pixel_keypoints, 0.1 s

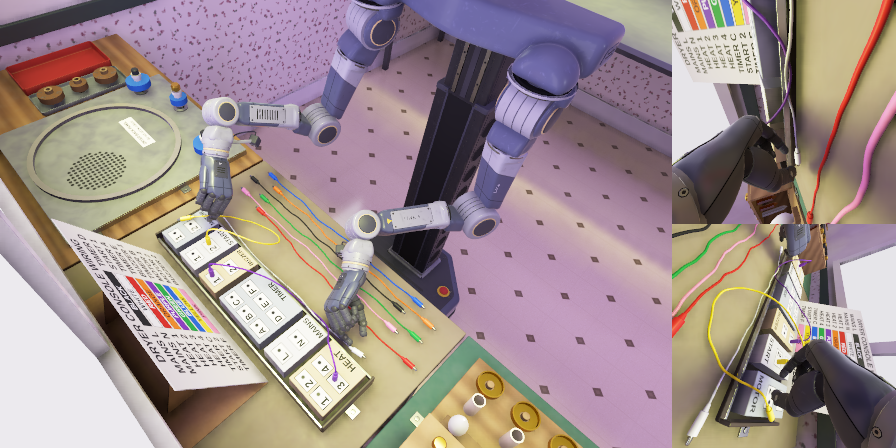R -309 -30 1065, -52 70 49, 46 71 -53, 11, tips 15 29 124, 15 65 126, 6 43 74, -10 40 66, -22 39 59. L 41 240 951, 40 92 4, 83 -38 41, 11, tips 15 -29 125, 15 -65 126, 7 -44 75, -10 -40 66, -21 -39 59. Base. Camera 920, 7 -62 -78

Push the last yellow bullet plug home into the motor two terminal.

R391429506363479492366489496t500500500i500500500m500501499r500500500l500500500 L496588500525658501511670499t500500500i500500500m500500500r500500500l501500500 B500500500
